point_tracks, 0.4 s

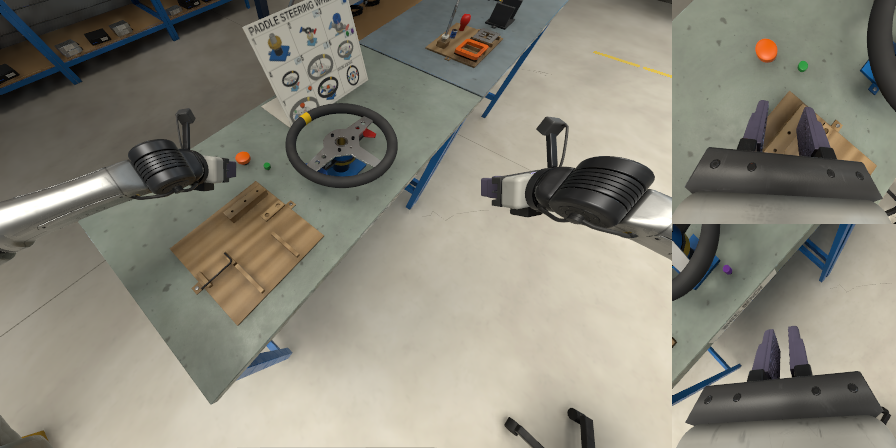R 329 -79 471, -14 -21 97, 98 -18 10, 14. L -282 -139 558, 10 -24 97, 99 14 -7, 38. Base. Head 0 63. Camera 566, 0 -45 -89
0: (553.2, 189.3, 0.355)
1: (484.2, 186.7, 0.469)
2: (499.1, 184.0, 0.473)
10: (185.7, 166.9, 0.443)
11: (232.8, 168.6, 0.556)
12: (210.8, 165.8, 0.561)
base: (0.000, 0.000, 0.000)
head: (-0.001, 1.099)

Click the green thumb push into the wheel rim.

0: (553.3, 188.9, 0.355)
1: (484.2, 186.4, 0.469)
2: (499.1, 183.7, 0.473)
10: (225.9, 154.4, 0.518)
11: (258.7, 156.7, 0.632)
12: (238.8, 155.0, 0.635)
